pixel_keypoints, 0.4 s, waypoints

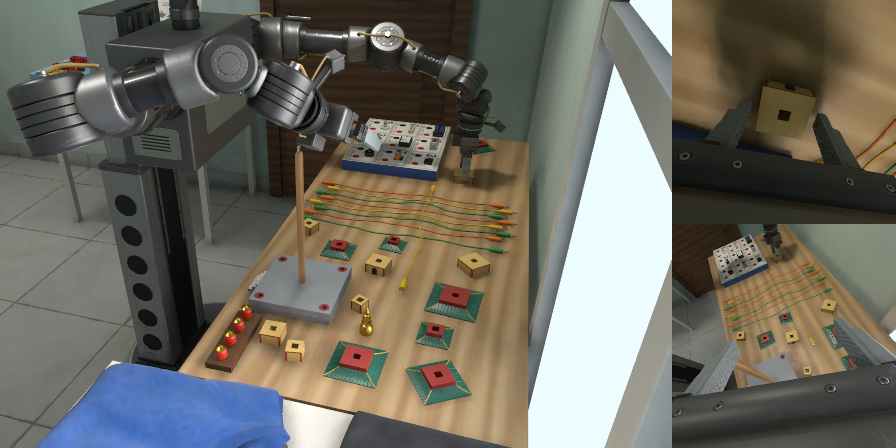R 12 -147 993, 42 14 90, 86 27 -44, 110. L 369 -155 1709, -2 86 51, -15 50 -85, 72. Base. Camera 762, 1 -86 -51

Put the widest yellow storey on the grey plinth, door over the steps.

R473335500 L631365503626433503626412503 B500500500
